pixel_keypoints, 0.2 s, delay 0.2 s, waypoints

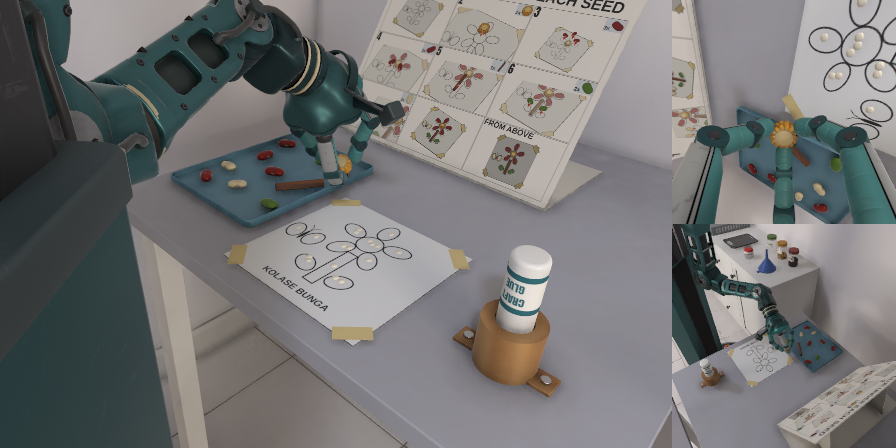R 4 -82 697, 18 55 82, -87 48 -13, 25, tips 0 -21 152, 18 10 152, -18 10 152. Base. Camera 366, 3 -85 -52

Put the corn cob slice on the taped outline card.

R517330415539453405517467402t500506497i492496496m508495496 B500500500
